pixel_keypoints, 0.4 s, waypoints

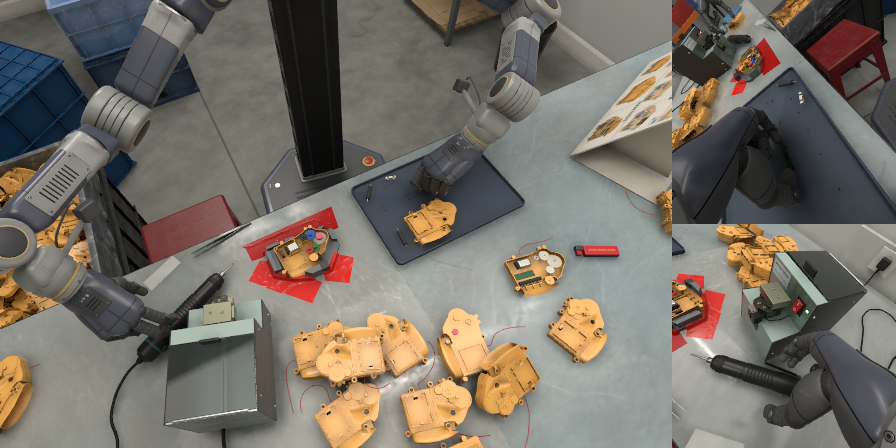R -309 140 696, 16 24 96, 73 62 -28, 60, tips 15 10 124, 23 84 125, 6 85 125, -10 40 66, -21 39 60. L 212 -85 888, 3 51 86, 89 -40 21, 22, tips 17 -21 107, 17 -73 108, 7 -43 74, -10 -40 66, -21 -39 60. Base. Camera 738, -4 -51 -86

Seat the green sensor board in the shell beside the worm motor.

R270614500304596501334647499t500500500i501501500m500500500r500500500l500500500 L607385500603436499589445500t500497499i500503499m500500500r500500500l500500499 B500500500
